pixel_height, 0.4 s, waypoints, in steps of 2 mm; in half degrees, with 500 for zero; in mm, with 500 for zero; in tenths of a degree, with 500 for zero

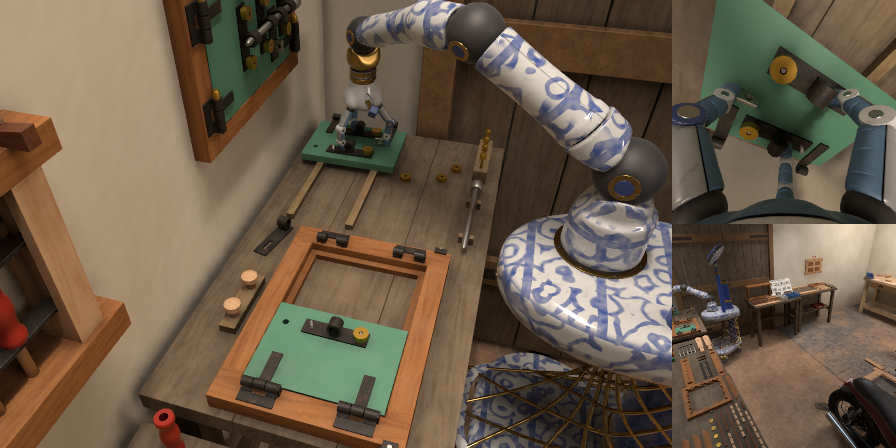R 52 707 1185, 0 100 1, -96 0 29, 98, tips 0 -61 147, 45 31 146, -46 30 146. Base. Camera 1557, -1 64 77, 100 1 0

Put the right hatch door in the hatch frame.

R361128435499500501484t500533497i492478500m511476497 B500500500
